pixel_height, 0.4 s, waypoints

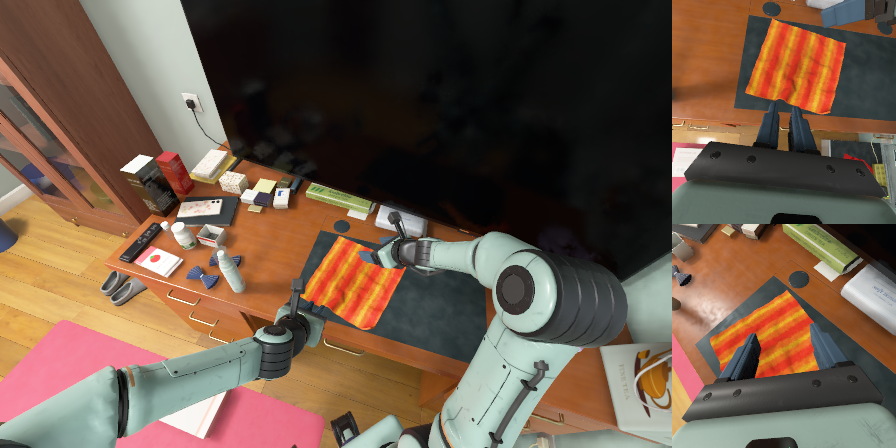R 109 655 463, -43 71 57, 80 0 60, 70. L -50 641 274, 24 74 63, 93 1 -37, 18. Camera 804, 0 76 65, 100 0 0

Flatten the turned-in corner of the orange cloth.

R410229192502534501524 L355327125496521501482
